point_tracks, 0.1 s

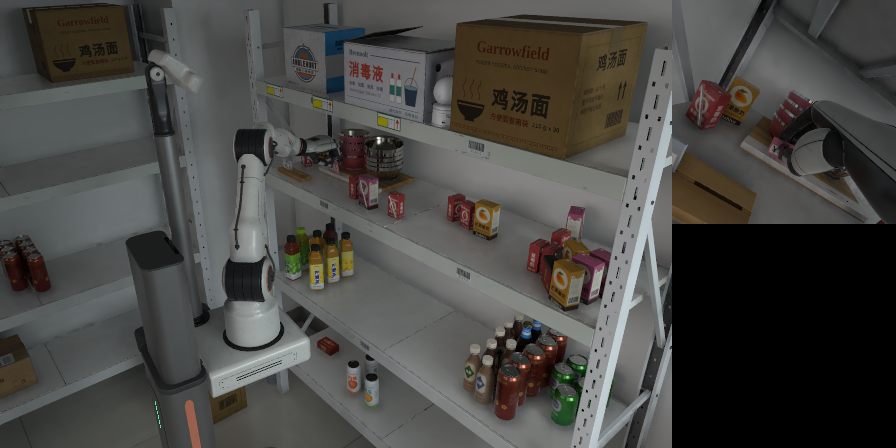R -27 -223 2160, 36 62 70, 65 -70 30, 0, tips 26 79 168, 31 96 180, 5 95 179, -14 57 94, -31 55 84. Camera 768, -3 -90 -43
0: (316.3, 143.3, 2.077)
1: (326.4, 167.3, 2.157)
2: (329.8, 163.9, 2.163)
3: (0.026, 0.079, 0.168)
4: (0.031, 0.096, 0.180)
5: (0.005, 0.095, 0.179)
6: (-0.014, 0.057, 0.094)
7: (-0.031, 0.055, 0.084)

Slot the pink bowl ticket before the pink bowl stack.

0: (317.7, 145.2, 2.076)
1: (326.8, 168.9, 2.159)
2: (330.3, 165.5, 2.165)
3: (0.026, 0.078, 0.166)
4: (0.031, 0.091, 0.179)
5: (0.006, 0.093, 0.177)
6: (-0.014, 0.058, 0.094)
7: (-0.030, 0.056, 0.084)
